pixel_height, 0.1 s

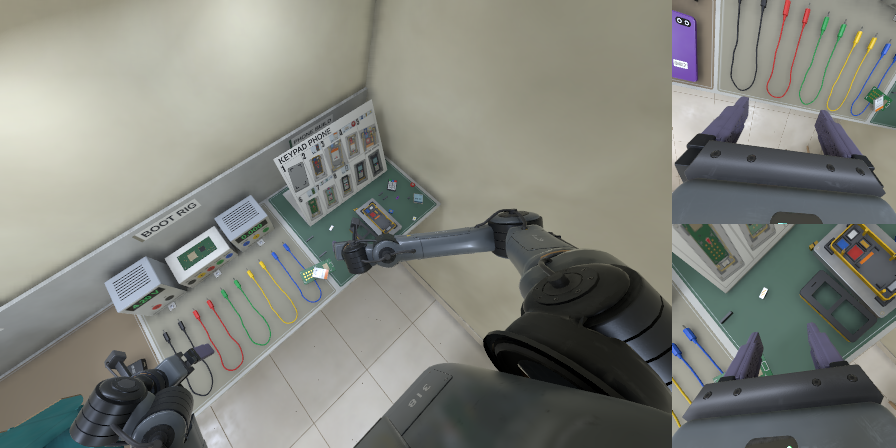R 32 814 288, -12 86 50, 99 6 15, 63. L -341 663 -70, 0 99 16, 71 -11 70, 94. Base. Head -40 66. Camera 891, 0 91 41, 100 0 0

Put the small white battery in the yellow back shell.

R335252077497517501500 L189366227500500500500 B500500500
